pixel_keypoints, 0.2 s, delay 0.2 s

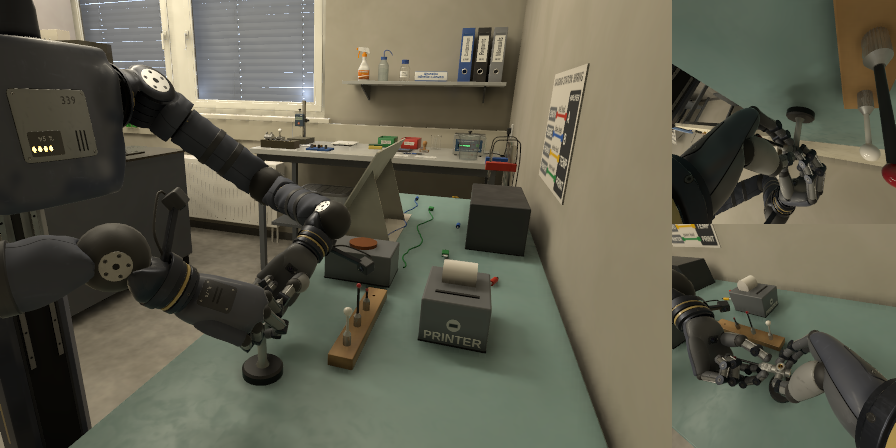R -111 143 589, 11 57 81, 98 8 -18, 19, tips 15 30 124, 24 64 125, 6 64 125, -10 43 56, -22 42 50. L -97 134 624, -21 28 -94, 58 -74 -35, 9, tips 15 -34 124, 24 -56 126, 7 -60 126, -10 -40 66, -21 -39 60. Camera 1244, 2 -96 -29

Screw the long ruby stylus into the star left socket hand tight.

R395593501414647499430650503t501513496i498494498m499495498r500500500l501499500 L458583500434623504435641496t501485495i498506497m499509496r500500495l501499496
